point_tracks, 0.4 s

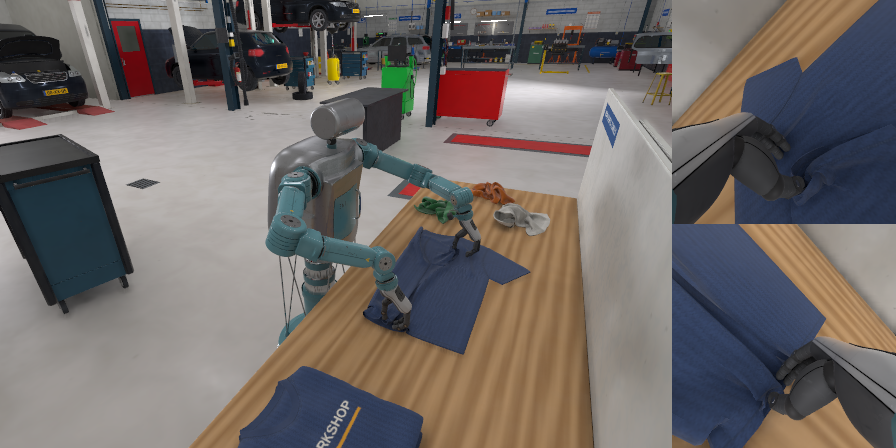R 168 297 1168, -28 77 57, 84 48 -25, 22, tips 16 31 123, 21 67 124, 4 69 125. L 509 105 1524, -28 77 57, -84 -49 24, 40, tips 15 -20 124, 21 -76 125, 4 -74 126. Base. Camera 1623, -3 -89 -45
0: (403.8, 292.9, 1.099)
1: (383.2, 315.0, 1.173)
2: (394.9, 322.3, 1.163)
3: (0.016, 0.031, 0.123)
4: (0.021, 0.067, 0.124)
5: (0.004, 0.069, 0.125)
10: (475.2, 226.2, 1.455)
11: (453.7, 245.1, 1.531)
12: (467.4, 252.6, 1.517)
13: (0.015, -0.020, 0.124)
14: (0.021, -0.076, 0.125)
15: (0.004, -0.074, 0.126)
base: (0.000, 0.000, 0.000)

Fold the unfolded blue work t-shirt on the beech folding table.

0: (420.9, 280.8, 1.053)
1: (396.9, 303.7, 1.128)
2: (412.2, 313.0, 1.115)
3: (0.015, 0.021, 0.124)
4: (0.021, 0.073, 0.125)
5: (0.004, 0.073, 0.126)
10: (490.3, 215.3, 1.409)
11: (468.1, 235.7, 1.485)
12: (481.0, 242.6, 1.472)
13: (0.015, -0.027, 0.123)
14: (0.021, -0.073, 0.125)
15: (0.004, -0.071, 0.125)
